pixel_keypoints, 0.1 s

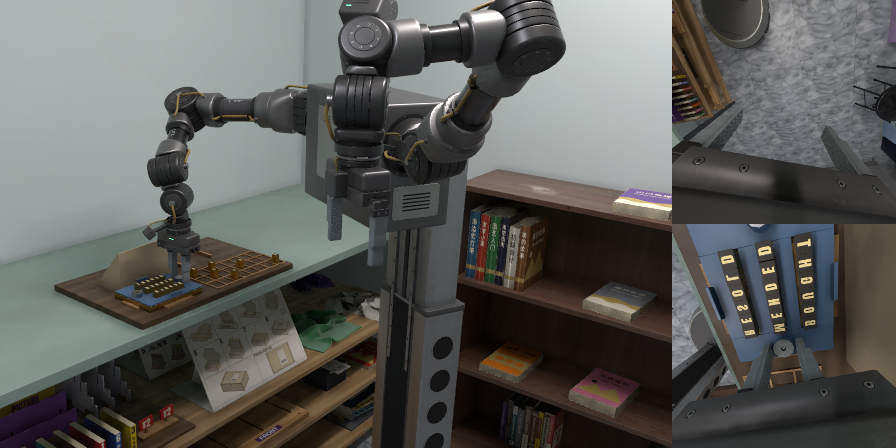R -412 134 1887, -3 95 30, -83 -19 52, 33. L 27 30 1052, -4 95 30, 47 28 -84, 110. Base. Camera 762, 4 -95 -30

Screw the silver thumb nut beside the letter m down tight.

R343510500354575507334573493 L521410500 B500500500
